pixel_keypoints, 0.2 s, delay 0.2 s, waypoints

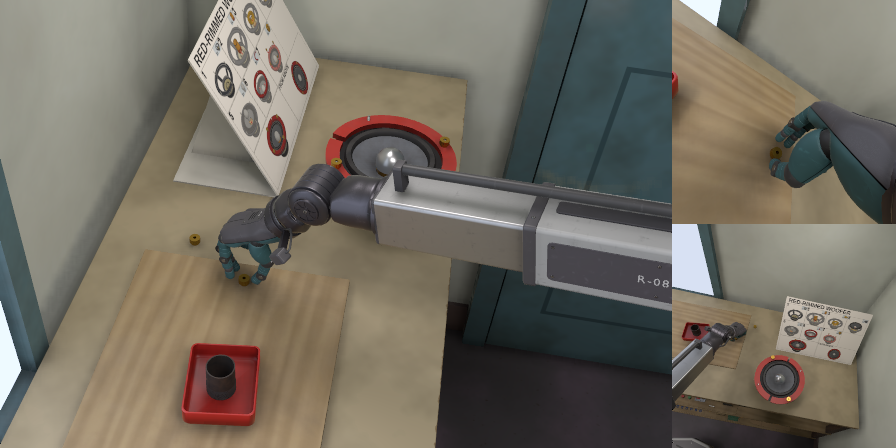R -145 76 1380, -6 72 70, -91 -32 25, 26, tips 15 27 122, 24 68 123, 6 68 123, -9 32 78, -18 32 70. Base. Camera 1059, 7 -72 -70

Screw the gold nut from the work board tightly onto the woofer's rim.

R408496505420583505397570504t500500500i500500500m500500500r500500499l501501500 B500500500
